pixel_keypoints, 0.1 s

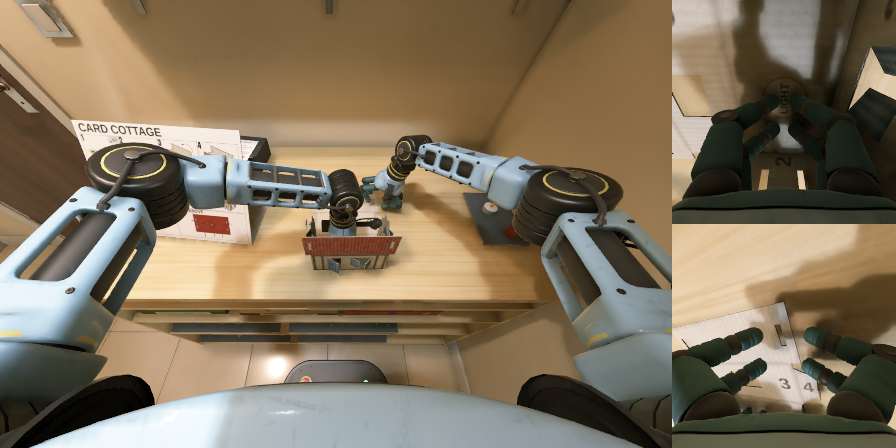R 125 -71 725, -29 50 82, 92 38 10, 35, tips 19 -26 110, 19 25 111, -19 26 110, -19 -26 110. L 16 67 616, 0 59 81, 2 81 -59, 9, tips 19 12 131, 19 -12 131, -19 -12 131, -19 13 131. Base. Head 0 54. Camera 554, 0 -59 -81

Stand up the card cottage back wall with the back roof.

R553432514527462511544474513t500500500i500500500m500500500r500500500 L506502519505544520504534512t500499500i500499500m500499500r500499500 B500500500
